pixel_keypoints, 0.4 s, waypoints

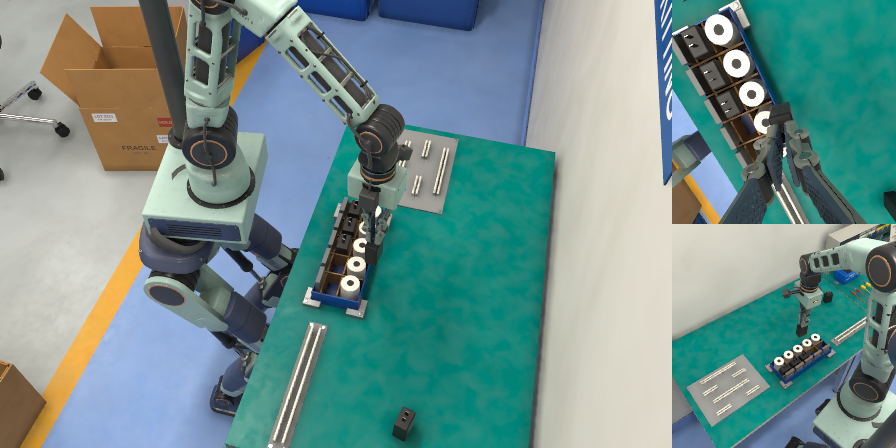R 78 19 1294, 2 62 78, 91 31 -27, 5. Base. Camera 2000, 0 -62 -79

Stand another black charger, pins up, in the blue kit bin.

R502445509497502507506505510
